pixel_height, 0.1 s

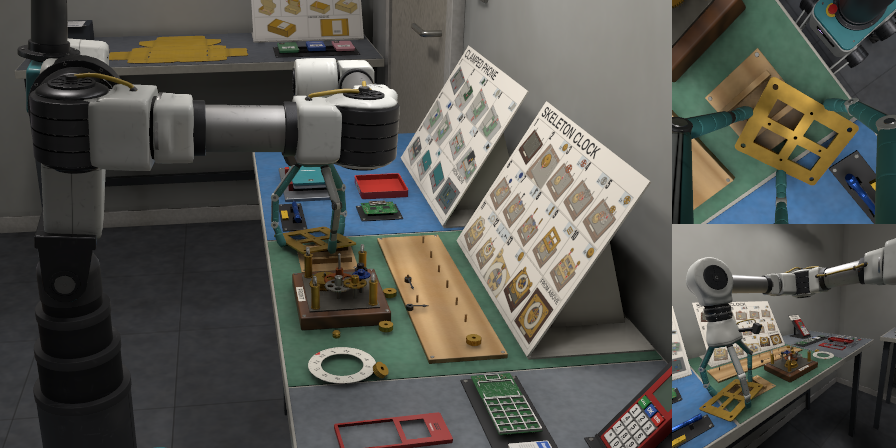R -35 666 1530, 2 99 -11, -46 11 88, 109, tips 0 -52 199, 58 30 199, -58 29 200. Camera 683, 0 38 92, 100 1 0

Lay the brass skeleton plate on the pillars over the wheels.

R318239017500500500485t500508500i467493499m534497499
